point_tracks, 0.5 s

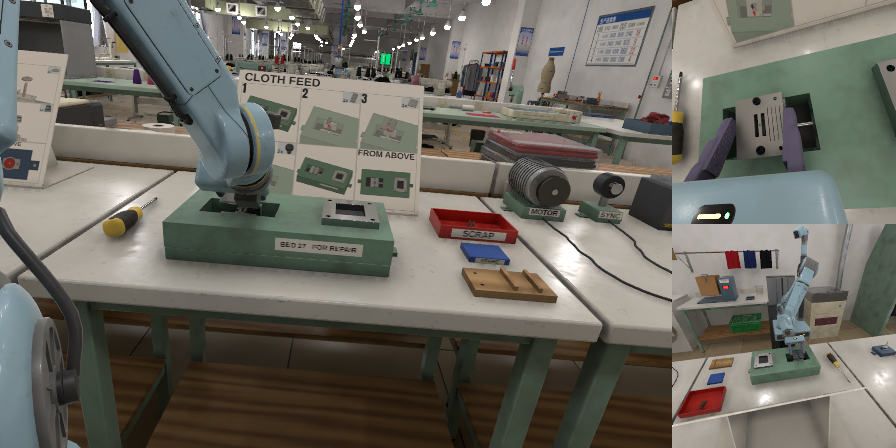R -127 -50 676, -4 25 97, 100 8 2, 55. Base. Camera 298, 8 -93 -36
0: (244.5, 164.0, 0.560)
1: (234.3, 190.6, 0.676)
2: (280.2, 194.4, 0.677)
base: (0.000, 0.000, 0.000)

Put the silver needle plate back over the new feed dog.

0: (244.1, 178.4, 0.567)
1: (237.4, 202.7, 0.683)
2: (277.1, 206.0, 0.684)
